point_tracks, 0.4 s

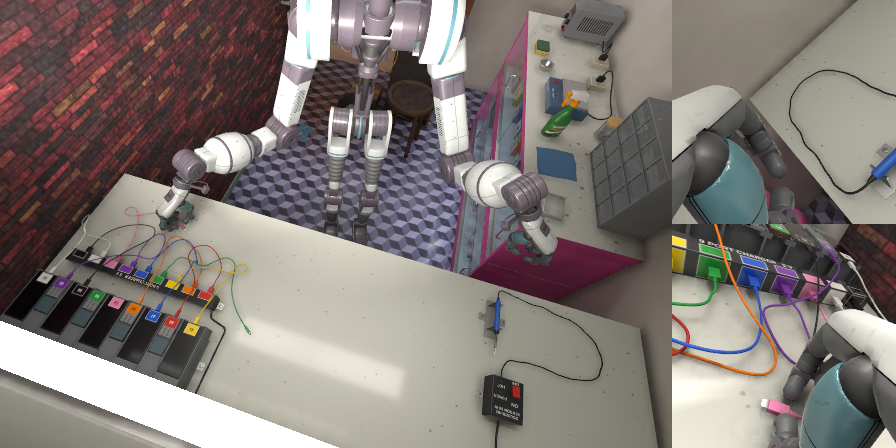R -578 5 1239, -4 61 79, -77 48 -41, 6, tips 24 39 133, 26 77 135, 8 54 93. L 567 98 1018, -4 50 86, -84 -48 24, 3, tips 24 -41 133, 27 -75 135, 9 -55 93. Base. Camera 1102, 5 -50 -86
0: (168.6, 203.2, 1.144)
1: (183.6, 222.6, 1.244)
2: (176.8, 226.0, 1.233)
3: (0.024, 0.039, 0.133)
4: (0.026, 0.077, 0.135)
5: (0.008, 0.054, 0.093)
10: (542.3, 236.7, 0.914)
11: (516.1, 253.0, 1.021)
12: (523.4, 256.7, 1.015)
13: (0.024, -0.041, 0.133)
14: (0.027, -0.075, 0.135)
15: (0.009, -0.055, 0.093)
base: (0.000, 0.000, 0.000)

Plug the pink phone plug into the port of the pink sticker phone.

0: (169.0, 203.9, 1.147)
1: (183.9, 223.2, 1.248)
2: (177.0, 226.7, 1.237)
4: (0.026, 0.078, 0.136)
10: (542.3, 236.7, 0.914)
11: (516.1, 253.0, 1.021)
12: (523.3, 256.7, 1.015)
13: (0.024, -0.042, 0.134)
14: (0.027, -0.075, 0.136)
15: (0.009, -0.055, 0.094)
